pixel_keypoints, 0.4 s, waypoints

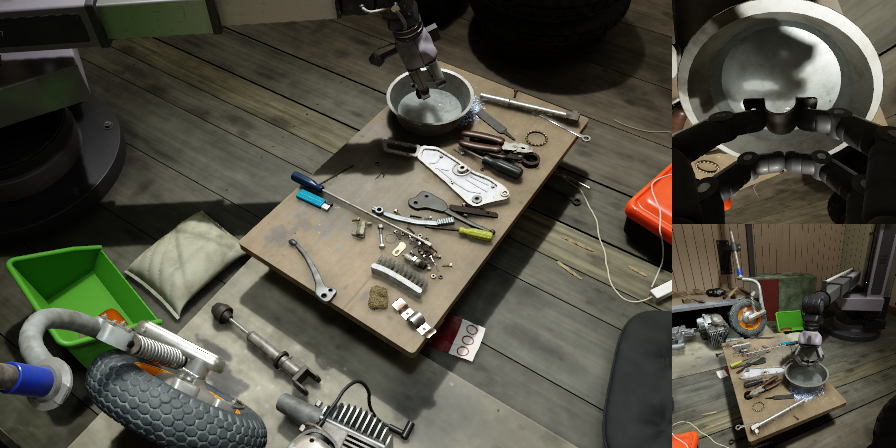R 193 -289 1443, 36 52 77, -27 -73 62, 19, tips 18 -20 131, 18 16 131, -18 6 129, -18 -6 129. Camera 1033, -8 -63 -78

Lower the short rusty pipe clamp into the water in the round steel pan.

R576240510593307512589296506t500504498i500493497m500497498r500503498
